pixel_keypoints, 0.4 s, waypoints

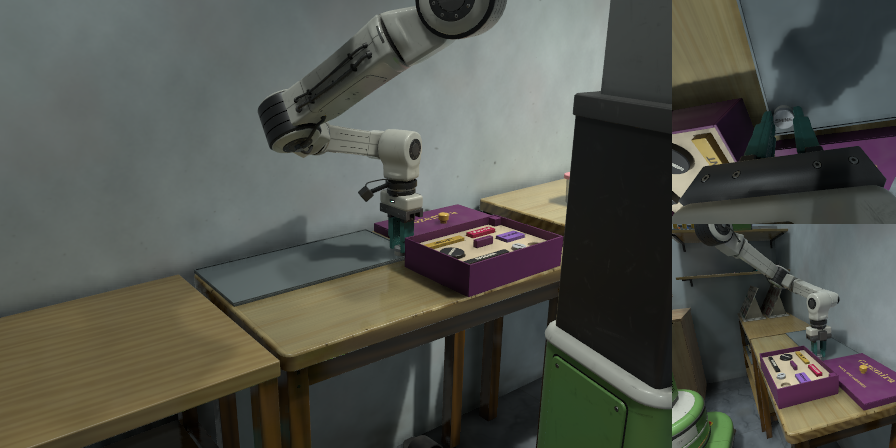R 148 47 1458, 3 95 31, -55 -24 80, 28. Base. Camera 535, -2 -95 -31

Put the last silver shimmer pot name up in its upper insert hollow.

R575413483580496485568489482 B500500500
